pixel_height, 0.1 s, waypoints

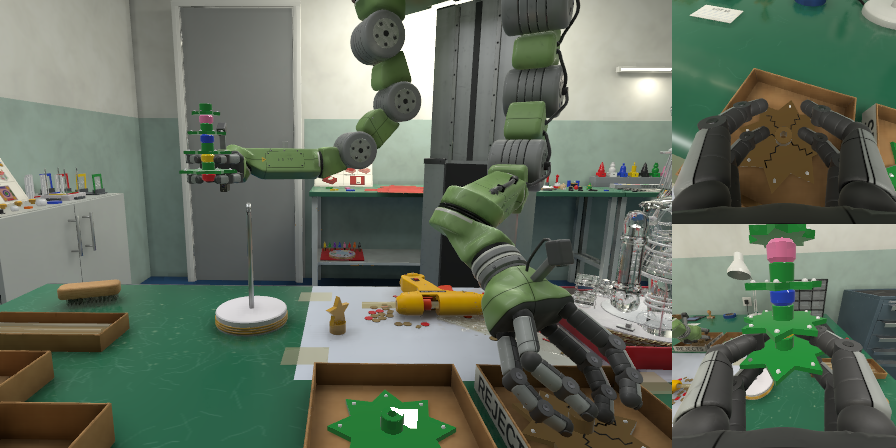R -232 39 757, 4 0 -100, -100 0 -4, 18, tips 18 -17 146, 18 17 146, -18 17 146, -18 -16 146. L 241 235 345, 27 57 -78, -94 0 -33, 35, tips 18 26 147, 18 -26 147, -18 -25 146, -18 26 147. Base. Camera 270, 0 18 98, 100 -1 0

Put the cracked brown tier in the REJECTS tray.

R208168232501499500485t501514494i501479491m501482493r501519492 L584382054500500500501t500500500i500500500m500500500r500500499 B500500500
